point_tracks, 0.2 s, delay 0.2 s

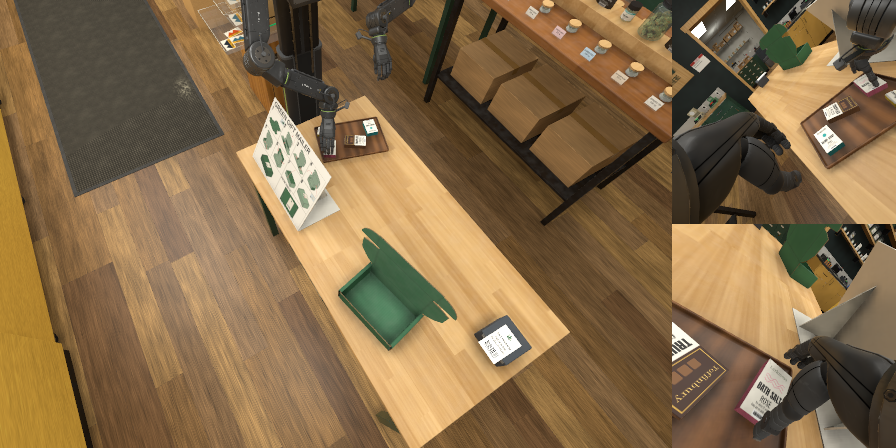R -22 -347 1473, -2 44 90, -1 90 -44, 81, tips 13 -11 103, 18 89 104, 3 89 105, -10 90 102, -24 86 87. L 177 -629 1451, 0 54 84, -28 -81 51, 31, tips 12 -17 104, 18 -61 105, 3 -61 105, -11 -62 102, -23 -64 92. Base. Camera 1219, 1 -44 -90
0: (330.1, 122.5, 1.365)
1: (330.2, 133.1, 1.495)
2: (329.7, 151.6, 1.450)
3: (0.013, -0.011, 0.103)
4: (0.018, 0.089, 0.104)
5: (0.003, 0.089, 0.105)
6: (-0.010, 0.090, 0.102)
7: (-0.024, 0.086, 0.087)
10: (380.0, 46.5, 1.349)
11: (374.8, 70.6, 1.464)
12: (378.9, 77.6, 1.438)
13: (0.012, -0.017, 0.104)
14: (0.018, -0.061, 0.105)
15: (0.003, -0.061, 0.105)
16: (-0.011, -0.062, 0.102)
17: (-0.023, -0.064, 0.092)
base: (0.000, 0.000, 0.000)

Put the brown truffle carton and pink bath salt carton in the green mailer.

0: (330.1, 127.0, 1.389)
1: (330.2, 137.1, 1.519)
2: (329.7, 155.5, 1.474)
3: (0.013, -0.011, 0.104)
5: (0.003, 0.090, 0.105)
7: (-0.024, 0.088, 0.085)
13: (0.013, -0.017, 0.104)
15: (0.003, -0.060, 0.105)
